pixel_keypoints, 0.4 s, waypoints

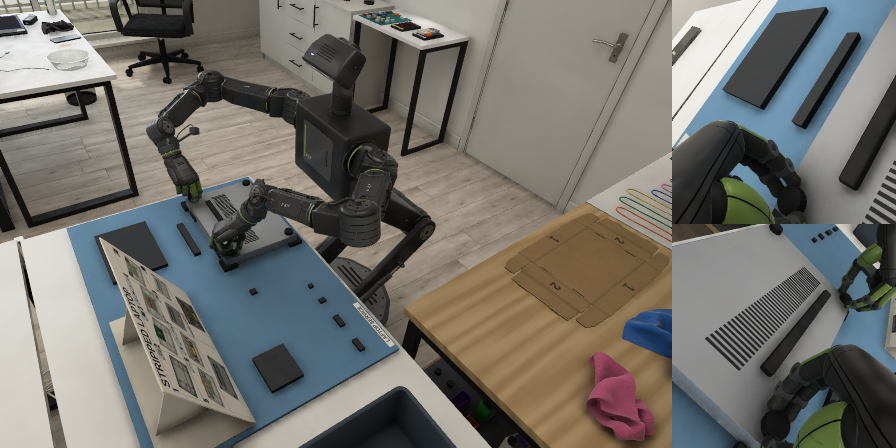R -465 -90 1468, -8 76 64, 70 50 -51, 18, tips 15 29 124, 24 63 125, 6 63 125, -10 40 60, -21 40 54. L -299 74 1288, -6 78 63, 99 -1 11, 18, tips 15 -30 124, 24 -63 126, 6 -63 125, -10 -40 60, -21 -40 54. Base. Camera 954, 7 -77 -64

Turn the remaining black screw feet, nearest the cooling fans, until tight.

R351409500356454499356460500t502511497i499493498m500495498r500500497l500501498 L390488500398540496391535505t501489497i499508498m500506498r500499497l500499498 B500500500
